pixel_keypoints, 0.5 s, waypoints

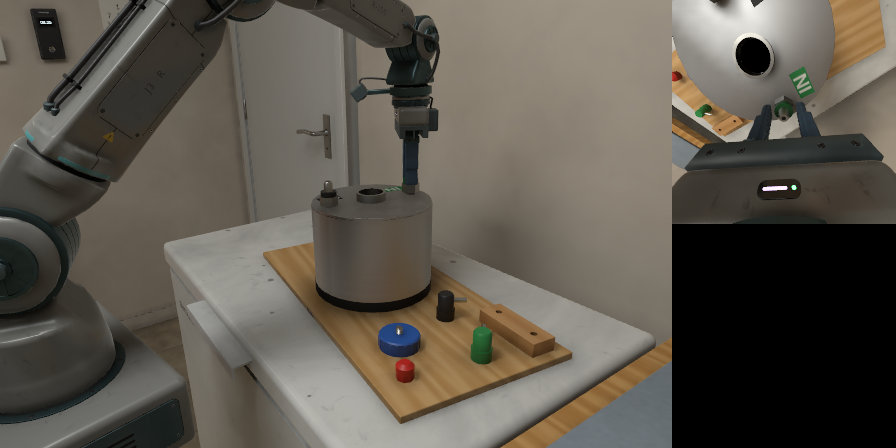R 131 -87 854, 4 94 33, 4 -33 94, 36. Camera 416, -4 -94 -33

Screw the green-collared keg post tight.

R573322500580430502565421499
